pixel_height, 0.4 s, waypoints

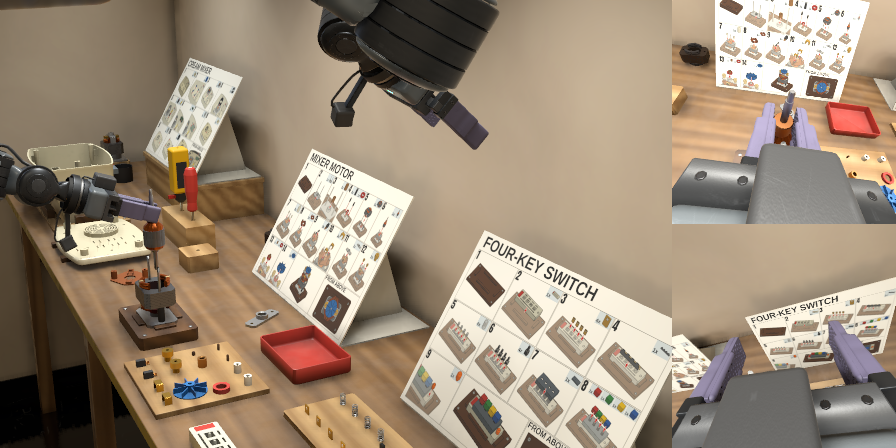R 153 243 1172, 66 65 37, 42 9 -90, 94. L -338 488 1582, 86 34 38, 40 0 -91, 21. Base. Camera 720, 0 31 95, 100 0 0

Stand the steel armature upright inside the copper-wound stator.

R453123477 L149242173500493499489 B500500500
